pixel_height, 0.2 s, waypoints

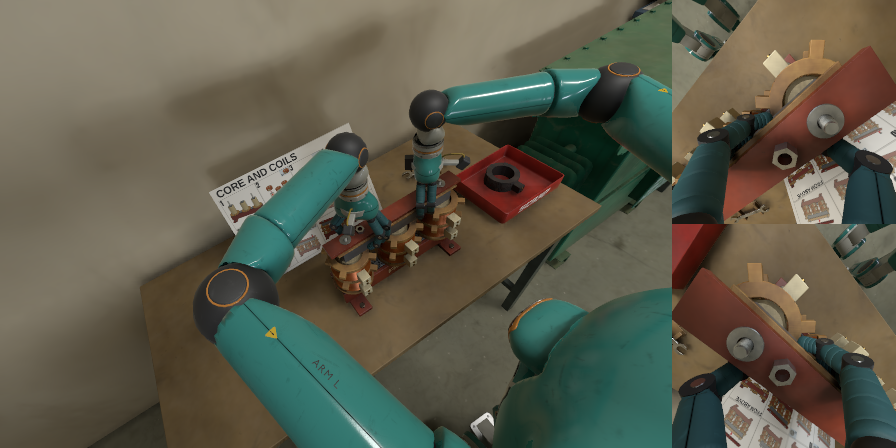R 128 562 501, 3 100 -3, -19 -3 -98, 50, tips 0 -35 145, 12 23 146, -12 43 146. L -29 562 403, 2 100 -5, -96 4 26, 51, tips 0 38 145, 12 -20 147, -12 -42 147. Base. Camera 755, -12 77 63, 99 16 0

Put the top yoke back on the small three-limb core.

R425202187500507500484t500528491i500480492m500477496 L362240190500492501485t500472492i500522491m500523496 B500500500
